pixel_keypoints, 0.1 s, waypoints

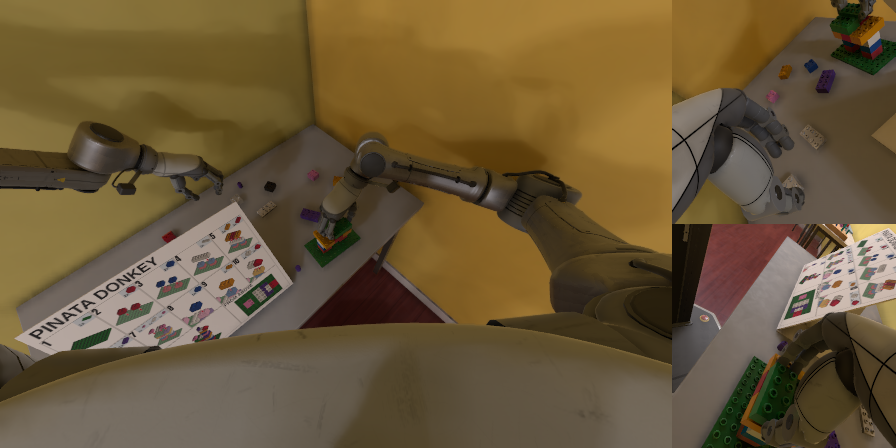R 11 7 689, 2 51 86, -78 54 -31, 58, tips 12 13 134, 26 87 136, 7 87 135, -11 46 60. L -363 -87 675, 0 49 87, -86 44 -25, 42, tips 14 -22 134, 26 -80 135, 7 -80 135, -11 -43 71. Base. Camera 712, 0 -50 -87

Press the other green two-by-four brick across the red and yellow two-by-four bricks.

R503466508510495502495511511t500507500i500497500m500496499r500500500 L347406500357460499382444502t500500500i500500500m500500500r500500499 B500500499
